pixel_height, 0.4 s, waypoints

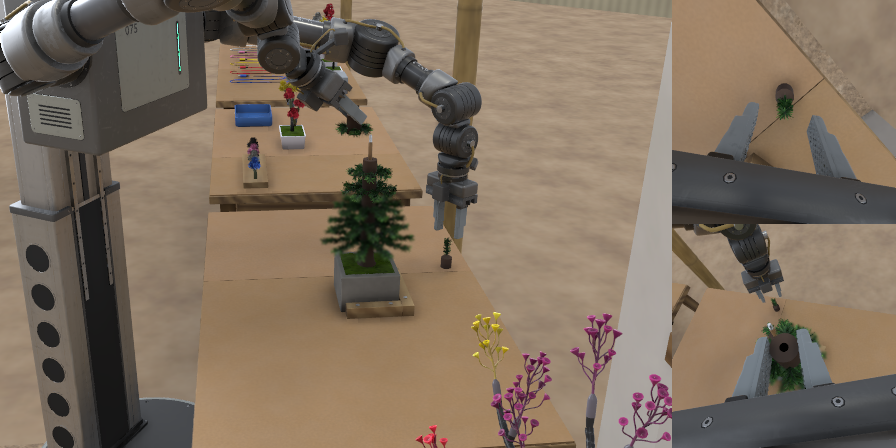R 39 400 1449, 63 67 39, 52 0 -85, 27. L 262 715 1650, 0 100 0, 63 0 -77, 50. Base. Camera 808, 1 39 92, 100 -2 0

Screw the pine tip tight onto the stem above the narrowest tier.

R371111400500500500473 L448228093500500500500 B500500500
